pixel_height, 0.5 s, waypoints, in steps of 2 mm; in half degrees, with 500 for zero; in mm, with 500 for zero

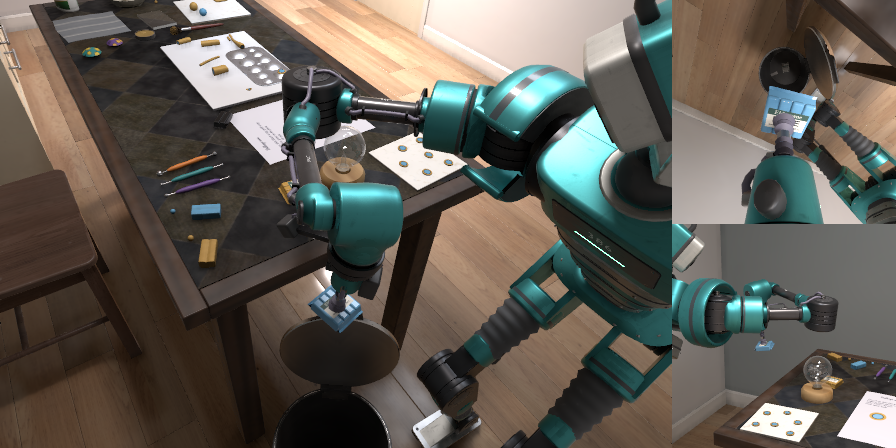R 29 526 371, -14 99 3, 22 0 98, 0. Camera 1330, 4 70 71, 100 -5 0

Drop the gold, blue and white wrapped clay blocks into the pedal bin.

R339360341502500512500
